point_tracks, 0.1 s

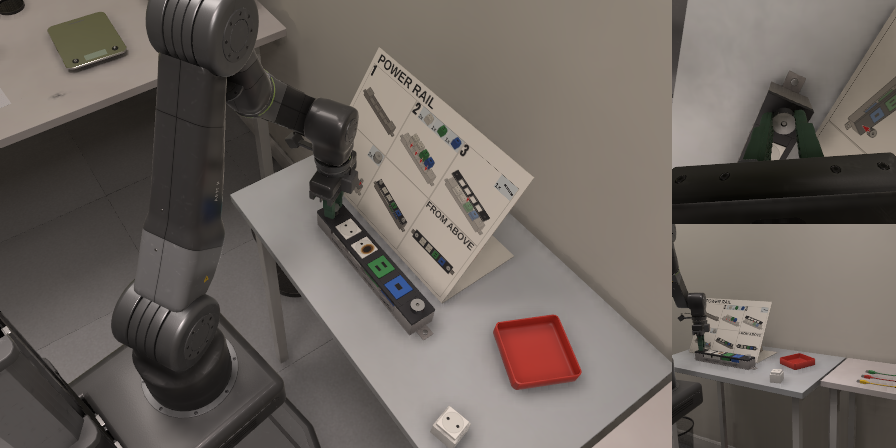R -5 -34 1214, 0 61 79, 44 -71 55, 22. Camera 1005, 0 -61 -80
0: (332.4, 165.0, 1.119)
1: (327.7, 213.2, 1.203)
2: (337.1, 198.6, 1.226)

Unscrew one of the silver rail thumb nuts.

0: (332.5, 164.6, 1.118)
1: (332.7, 209.4, 1.207)
2: (332.4, 201.7, 1.219)
